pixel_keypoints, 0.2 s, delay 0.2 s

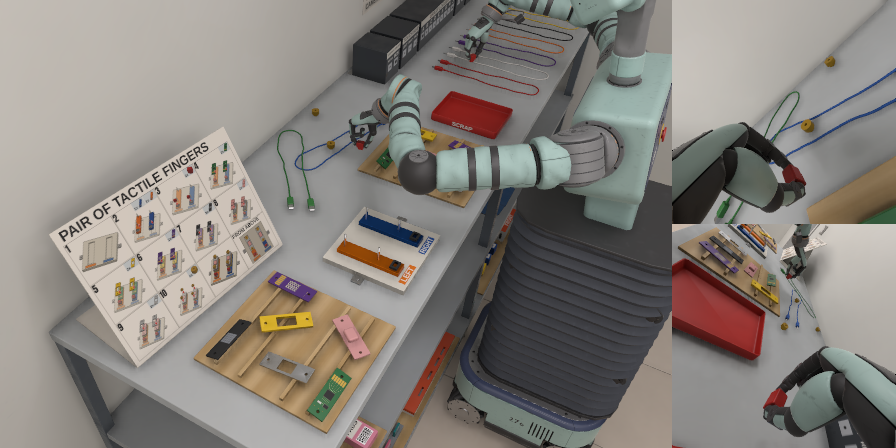R 423 -520 1898, -4 74 67, -86 32 -40, 6, tips 13 27 104, 13 54 105, 6 38 53. L 65 -211 1600, -5 73 68, 95 24 -20, 6, tips 13 -26 104, 14 -53 105, 5 -37 53. Base. Camera 1847, 1 -74 -68

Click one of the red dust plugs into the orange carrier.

R644191498638247497635248499t502515495i502485495m500500500 L531327480530389481525384482t503483494i502516494m500499500 B500500500
